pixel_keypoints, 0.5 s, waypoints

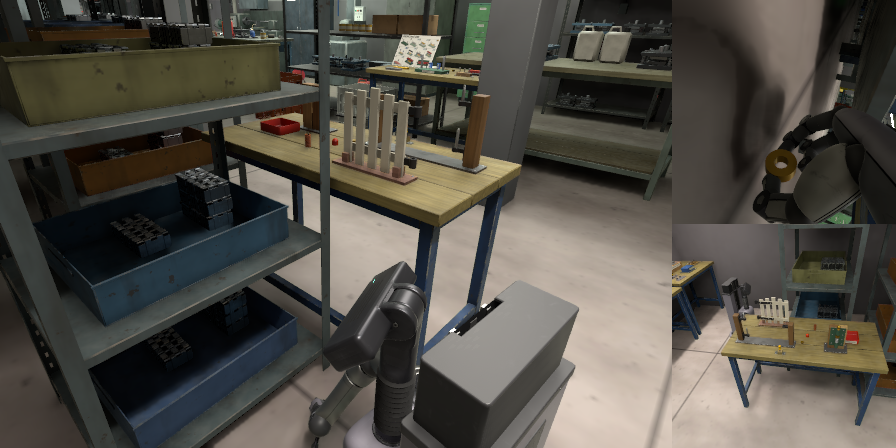R -32 665 1448, 51 41 75, -68 -34 65, 10, tips 14 22 91, 17 52 93, 6 38 54, -9 35 48. Base. Camera 1273, 1 -89 -46

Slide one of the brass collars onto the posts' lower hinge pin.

R471768493492775496488770491t500500498i499495497m500500499r500501500 B500500500
